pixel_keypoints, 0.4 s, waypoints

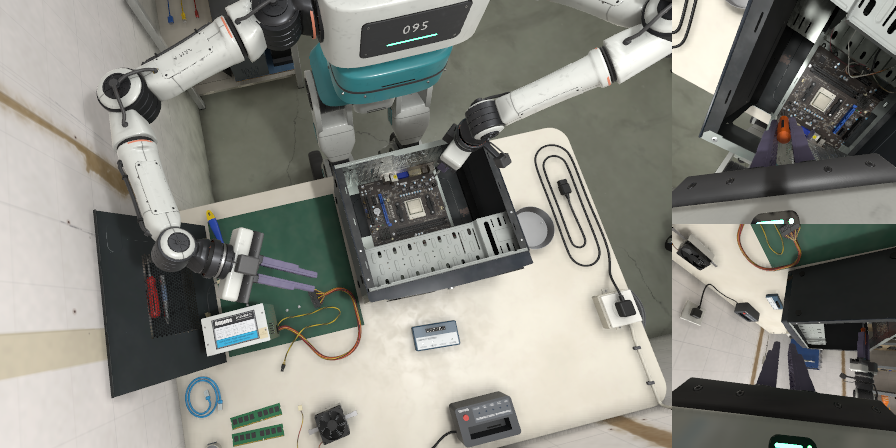R -55 113 777, 84 27 47, 19 -96 22, 16. L 284 -158 1005, -1 16 99, -61 78 -14, 20. Base. Camera 1802, -1 -22 -97

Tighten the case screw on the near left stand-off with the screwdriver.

R415564500 L622383501608413502608403500 B500500500
